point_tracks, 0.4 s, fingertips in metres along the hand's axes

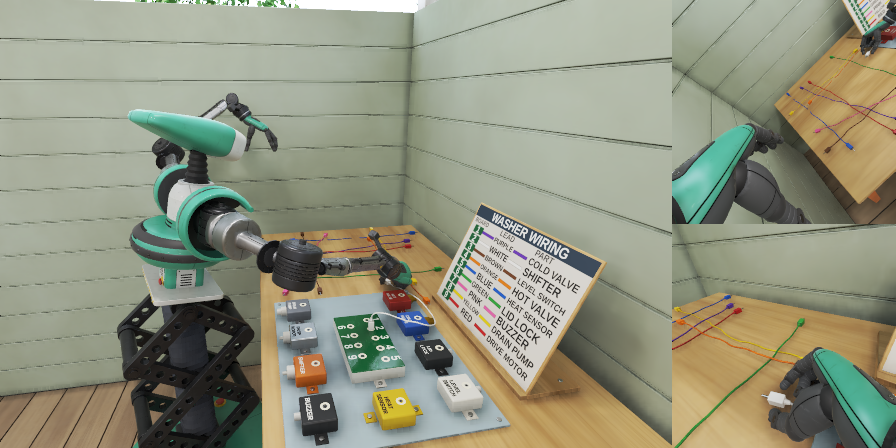R 173 184 1268, -27 55 79, 90 -14 40, 16, tips 15 25 124, 15 69 126, 6 44 74, -10 40 66, -21 39 59. L -319 -318 1631, 0 95 32, -100 0 -1, 96, tips 15 12 123, 21 -106 124, 4 -106 125, -13 -107 122, -28 -104 102. Base. Camera 594, 0 -95 -32
0: (402.5, 262.0, 1.172)
1: (383.0, 280.2, 1.260)
2: (392.3, 278.0, 1.275)
3 thumb: (0.015, 0.025, 0.124)
4 index: (0.015, 0.069, 0.126)
5 middle: (0.006, 0.044, 0.074)
6 ring: (-0.010, 0.040, 0.066)
7 little: (-0.021, 0.039, 0.059)
10: (257.6, 118.2, 1.593)
11: (245.7, 147.7, 1.630)
12: (273.2, 147.6, 1.631)
13 thumb: (0.015, 0.012, 0.123)
14 index: (0.021, -0.106, 0.124)
15 middle: (0.004, -0.106, 0.125)
16 ring: (-0.013, -0.107, 0.122)
17 little: (-0.028, -0.104, 0.102)
base: (0.000, 0.000, 0.000)

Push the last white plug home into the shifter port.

0: (402.1, 263.2, 1.174)
1: (382.9, 281.2, 1.263)
2: (391.9, 279.1, 1.277)
3 thumb: (0.015, 0.028, 0.124)
4 index: (0.015, 0.065, 0.126)
6 ring: (-0.010, 0.041, 0.066)
7 little: (-0.021, 0.039, 0.060)
